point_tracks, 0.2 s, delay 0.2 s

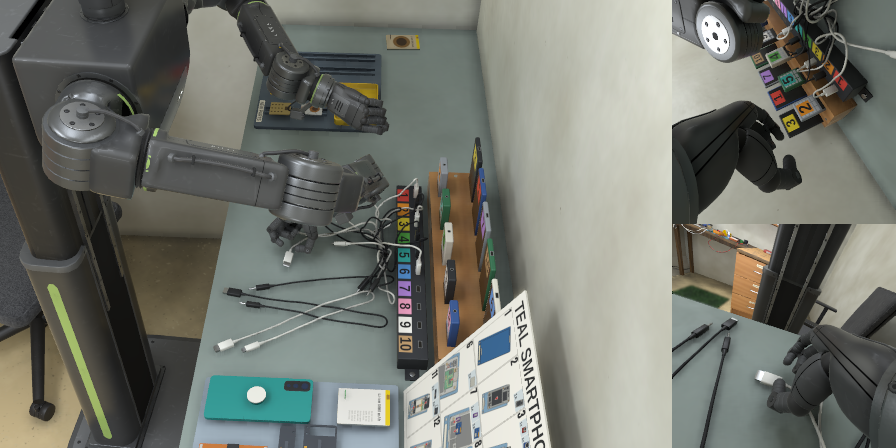R -88 47 1487, -25 86 43, -94 -32 10, 11, tips 14 22 90, 14 56 92, 5 36 62, -8 34 56, -18 33 50. L 93 -203 1536, 85 1 53, -39 -65 65, 13, tips 14 -22 90, 14 -57 91, 5 -36 62, -8 -34 56, -18 -33 50. Base. Camera 1109, 0 -71 -71
0: (302.5, 191.4, 1.435)
1: (295.3, 251.2, 1.486)
2: (279.5, 245.7, 1.489)
3: (0.014, 0.022, 0.090)
4: (0.014, 0.056, 0.092)
5: (0.005, 0.036, 0.062)
6: (-0.008, 0.034, 0.056)
7: (-0.018, 0.033, 0.050)
10: (329.9, 112.1, 1.473)
11: (379.8, 112.2, 1.546)
12: (387.1, 121.9, 1.525)
13: (0.014, -0.022, 0.090)
14: (0.014, -0.057, 0.091)
15: (0.005, -0.036, 0.062)
16: (-0.008, -0.034, 0.056)
17: (-0.018, -0.033, 0.050)
base: (0.000, 0.000, 0.000)

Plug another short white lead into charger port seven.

0: (302.0, 199.0, 1.448)
1: (295.9, 258.2, 1.499)
2: (279.5, 253.4, 1.500)
3: (0.014, 0.022, 0.091)
6: (-0.008, 0.034, 0.055)
10: (329.9, 112.1, 1.473)
11: (379.7, 112.2, 1.546)
12: (387.1, 121.9, 1.525)
13: (0.014, -0.021, 0.090)
14: (0.015, -0.058, 0.091)
15: (0.005, -0.037, 0.062)
16: (-0.009, -0.034, 0.056)
17: (-0.017, -0.033, 0.050)
